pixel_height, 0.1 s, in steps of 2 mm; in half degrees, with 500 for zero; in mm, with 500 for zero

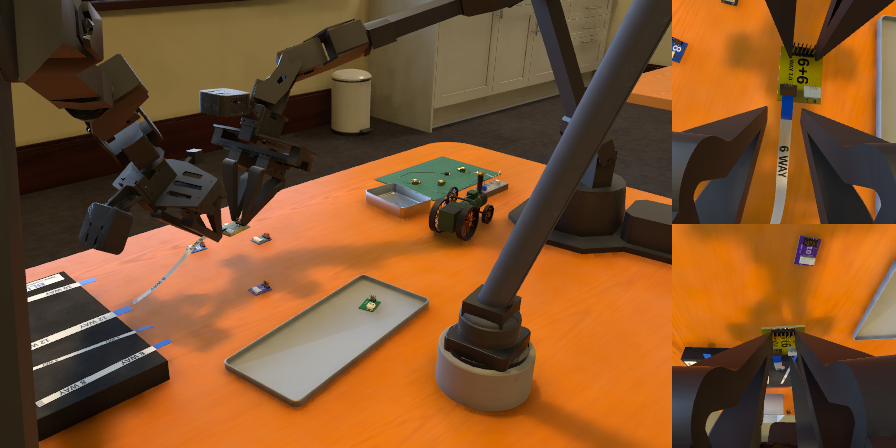R -122 336 780, -31 86 -41, 79 0 -61, 15. L -159 349 746, 35 85 39, 80 -6 -59, 22. Camera 1182, 0 41 91, 100 -1 0

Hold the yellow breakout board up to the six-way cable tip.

R239213423500500500495 L200224424500501500500
